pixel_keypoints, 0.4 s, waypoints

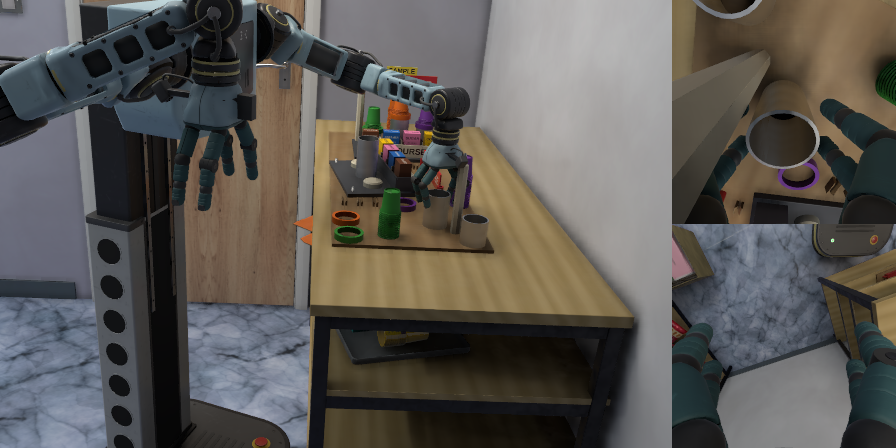R -157 -55 916, -6 92 39, 35 -34 87, 112, tips 19 -66 131, 19 66 131, -19 66 131, -19 -66 131. L 234 -59 1582, -5 92 39, -94 9 -34, 57, tips 19 37 131, 19 -36 131, -19 -36 131, -19 36 131. Base. Camera 619, 6 -92 -39

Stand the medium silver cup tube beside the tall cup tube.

R380303500t500500500i500500500m500500500r500500500 L606386500587462501613460499t500495500i500505500m500505500r500495500 B500500500
